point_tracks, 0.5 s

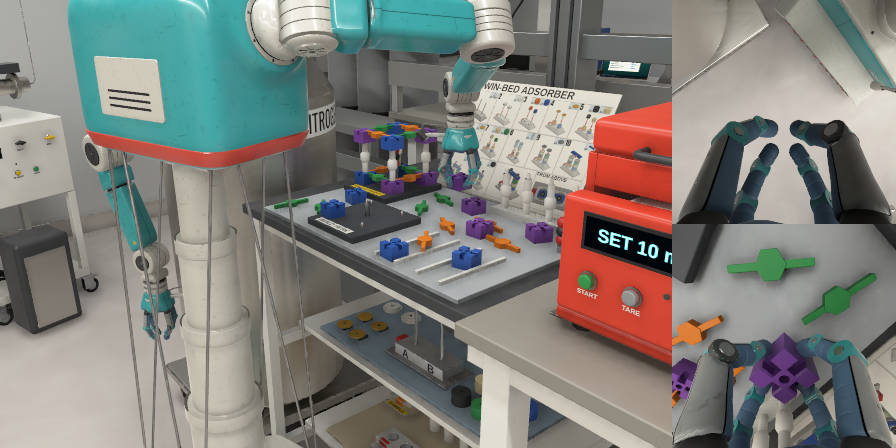R 282 -98 1481, 4 94 34, 90 -19 40, 35, tips 0 -24 122, 24 0 122, 0 24 122, -24 0 122. L -457 287 1706, 4 94 34, 76 19 -62, 20, tips 0 17 123, 17 0 123, 0 -17 123, -17 0 123. Base. Camera 1361, -4 -94 -34
0: (459.6, 128.4, 1.441)
1: (448.7, 182.2, 1.471)
2: (468.3, 178.4, 1.492)
3: (0.000, -0.024, 0.122)
4: (0.024, 0.000, 0.122)
5: (0.000, 0.024, 0.122)
6: (-0.024, 0.000, 0.122)
10: (155.4, 290.9, 1.665)
11: (165.9, 334.4, 1.693)
12: (156.8, 330.0, 1.718)
13: (0.000, 0.017, 0.123)
14: (0.017, 0.000, 0.123)
15: (0.000, -0.017, 0.123)
16: (-0.017, 0.000, 0.123)
base: (0.000, 0.000, 0.000)

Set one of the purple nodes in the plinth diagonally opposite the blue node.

0: (415.3, 137.9, 1.395)
1: (408.1, 193.0, 1.425)
2: (421.8, 189.7, 1.445)
3: (0.000, -0.013, 0.118)
4: (0.008, 0.000, 0.115)
5: (0.000, 0.009, 0.116)
6: (-0.007, 0.000, 0.115)
10: (155.3, 290.9, 1.665)
11: (165.8, 334.5, 1.693)
12: (156.7, 330.0, 1.718)
15: (0.000, -0.016, 0.123)
